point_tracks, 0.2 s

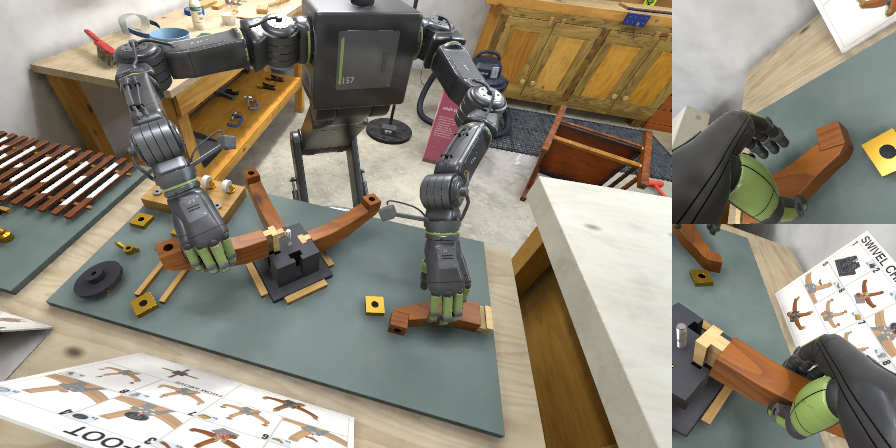R -216 55 606, 0 65 76, 56 63 -53, 27, tips 14 29 124, 19 71 125, 4 70 125, -12 70 121, -29 68 109. L 188 154 634, 2 71 71, -5 -71 71, 59, tips 15 -10 124, 21 -84 125, 4 -84 125, -12 -85 121, -27 -83 111. Base. Camera 1385, 7 -69 -72
0: (203.5, 209.2, 0.515)
1: (218.6, 243.4, 0.619)
2: (227.6, 260.0, 0.594)
3: (0.014, 0.029, 0.124)
4: (0.019, 0.071, 0.125)
5: (0.004, 0.070, 0.125)
6: (-0.012, 0.070, 0.121)
7: (-0.029, 0.068, 0.109)
10: (440.9, 262.8, 0.549)
11: (423.2, 283.1, 0.662)
12: (433.5, 317.5, 0.606)
13: (0.015, -0.010, 0.124)
14: (0.021, -0.084, 0.125)
15: (0.004, -0.084, 0.125)
16: (-0.012, -0.085, 0.121)
17: (-0.027, -0.083, 0.111)
base: (0.000, 0.000, 0.000)

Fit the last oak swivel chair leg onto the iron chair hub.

0: (203.6, 209.9, 0.518)
1: (220.2, 246.5, 0.617)
2: (226.1, 257.7, 0.600)
3: (0.016, 0.080, 0.092)
4: (0.020, 0.036, 0.111)
5: (0.005, 0.053, 0.118)
6: (-0.011, 0.062, 0.119)
7: (-0.028, 0.063, 0.109)
10: (440.9, 262.7, 0.549)
11: (423.3, 283.0, 0.662)
12: (433.6, 317.4, 0.606)
15: (0.004, -0.085, 0.125)
16: (-0.012, -0.084, 0.121)
17: (-0.028, -0.086, 0.109)
